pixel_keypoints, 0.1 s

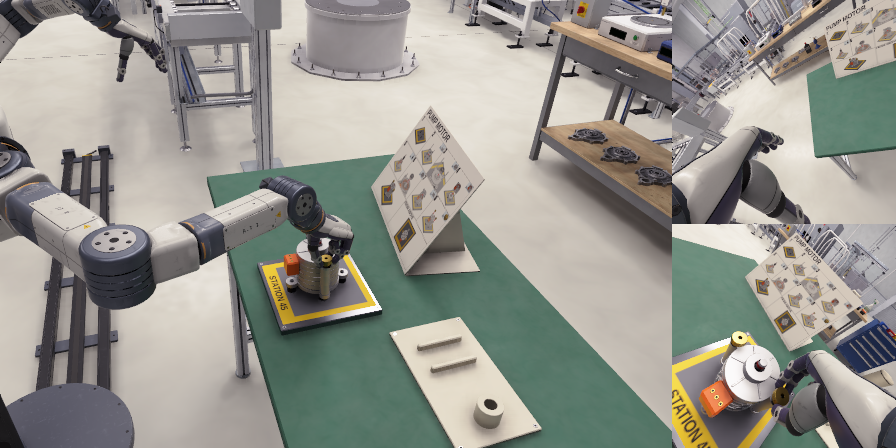R -21 74 1173, -5 83 56, 76 -33 56, 19, tips 14 29 124, 24 63 125, 6 62 125, -10 40 60, -21 40 54. L -487 -381 1395, -4 83 56, -71 37 -60, 96, tips 15 12 123, 21 -106 124, 4 -106 125, -13 -107 122, -28 -104 102. Camera 1714, 4 -83 -56

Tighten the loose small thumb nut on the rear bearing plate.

R492479500484552507495550494t503512497i499494498m500495498r500501498l500500499 L299200500285280500327266500
